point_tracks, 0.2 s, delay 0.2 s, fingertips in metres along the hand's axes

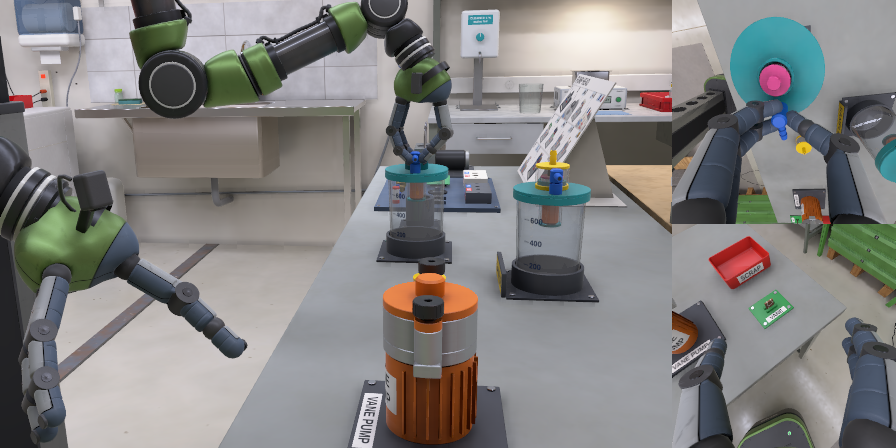R -136 106 498, 55 77 -33, -69 19 -70, 126, tips 0 -75 146, 12 74 147, -12 74 147. L 133 -112 1131, -3 96 27, 93 13 -35, 3, tips 0 9 143, 12 -10 145, -12 -12 145. Base. Camera 351, -2 -97 -25
0: (72.7, 240.8, 0.537)
1: (226.0, 339.8, 0.549)
2: (43.8, 410.9, 0.447)
3 thumb: (0.000, -0.075, 0.146)
4 index: (0.012, 0.074, 0.147)
5 middle: (-0.012, 0.074, 0.147)
10: (421.8, 78.7, 1.098)
11: (424.1, 154.8, 1.126)
12: (410.4, 153.5, 1.135)
13 thumb: (0.000, 0.009, 0.143)
14 index: (0.012, -0.010, 0.145)
15 middle: (-0.012, -0.012, 0.145)
base: (0.000, 0.000, 0.000)

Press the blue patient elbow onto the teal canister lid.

0: (76.8, 240.2, 0.538)
1: (229.5, 339.4, 0.550)
2: (48.5, 409.8, 0.448)
10: (422.1, 78.2, 1.099)
11: (423.8, 154.2, 1.127)
12: (409.6, 152.8, 1.135)
13 thumb: (0.000, 0.011, 0.143)
14 index: (0.012, -0.012, 0.145)
15 middle: (-0.012, -0.013, 0.146)
